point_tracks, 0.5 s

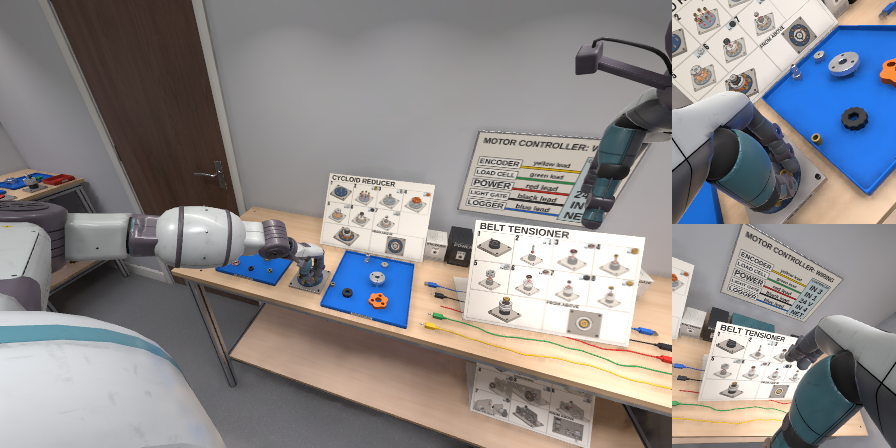R 401 -38 407, 0 85 53, 66 -40 64, 119, tips 21 -13 152, 30 130 154, 6 130 155. L -80 181 886, 1 84 55, -58 45 -68, 2, tips 22 -46 153, 34 -67 154, 9 -69 154. Camera 665, 0 -85 -53
0: (642.2, 115.9, 0.343)
1: (592.8, 215.4, 0.362)
2: (595.6, 184.9, 0.451)
3: (0.021, -0.013, 0.152)
4: (0.030, 0.130, 0.154)
5: (0.006, 0.130, 0.155)
10: (308.9, 248.9, 0.821)
11: (309.2, 278.7, 0.879)
12: (313.3, 274.9, 0.893)
13: (0.022, -0.046, 0.153)
14: (0.034, -0.067, 0.154)
15: (0.009, -0.069, 0.154)

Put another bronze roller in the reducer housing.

0: (642.0, 115.9, 0.344)
1: (592.7, 215.4, 0.362)
2: (595.5, 184.9, 0.451)
10: (309.0, 251.2, 0.825)
11: (309.5, 280.6, 0.884)
12: (313.3, 277.0, 0.897)
13: (0.022, -0.055, 0.150)
14: (0.032, -0.063, 0.153)
15: (0.009, -0.065, 0.152)
